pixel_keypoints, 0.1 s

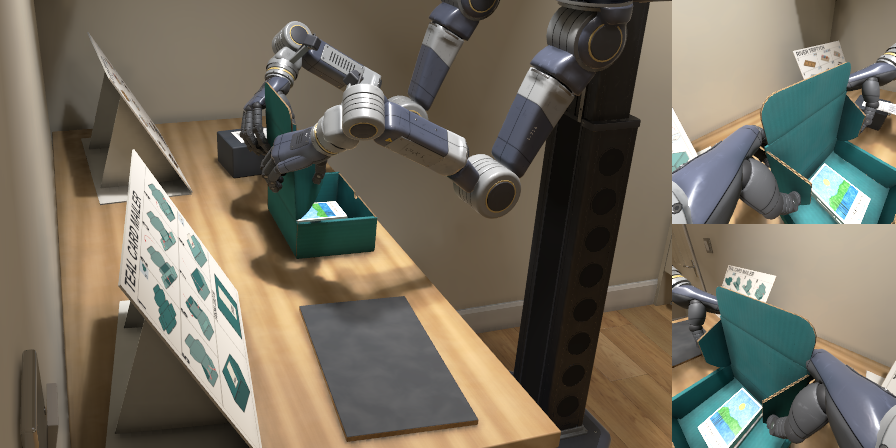R -114 -155 1610, 28 96 -4, -78 20 -59, 47, tips 14 13 124, 21 75 125, 4 74 126, -12 76 121, -27 80 110. L -69 -87 1465, 0 54 84, 99 12 -7, 48, tips 13 -12 124, 21 -75 125, 4 -77 125, -13 -76 122, -28 -77 109. Base. Camera 1544, 3 -90 -43

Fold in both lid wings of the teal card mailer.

R423293501454377496428383499t502501500i500495500m500494500r500496500l500498500 L457365500477426503443422502t502499500i500505500m500505500r500505500l500505500 B500500500
